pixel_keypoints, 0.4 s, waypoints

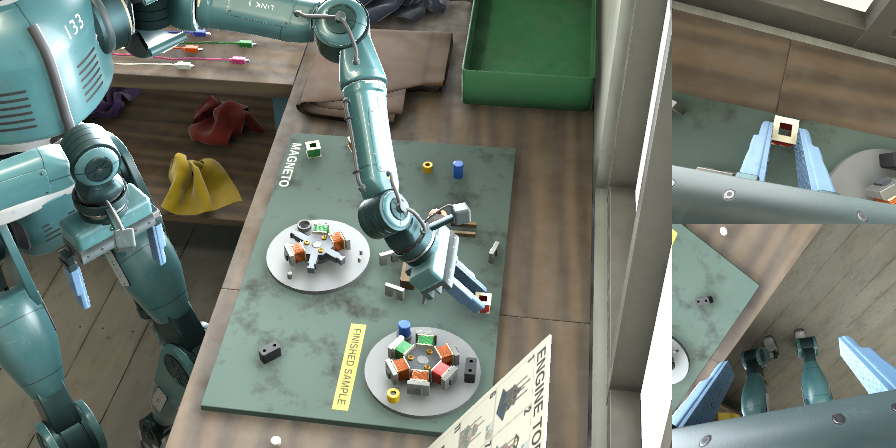R -289 70 1504, 5 74 67, -76 47 -46, 110. L 216 112 1732, 70 60 38, -18 67 -72, 24. Base. Camera 1301, -5 -74 -67

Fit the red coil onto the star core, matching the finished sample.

R269476500 L587489482606584502609570491 B500500500
